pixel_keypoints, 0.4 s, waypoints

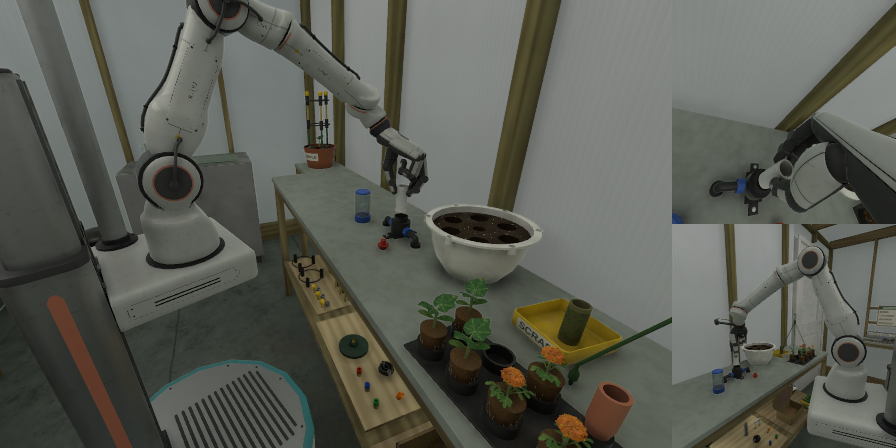R 210 -110 969, 0 92 40, 99 6 -14, 22, tips 22 43 176, 34 86 178, 9 87 178, -14 61 79, -31 60 72. Base. Camera 455, -2 -91 -41

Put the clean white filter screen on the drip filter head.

R569391501561448500570449502t503538486i496480493m499480491r500500500l501500500 B500500500
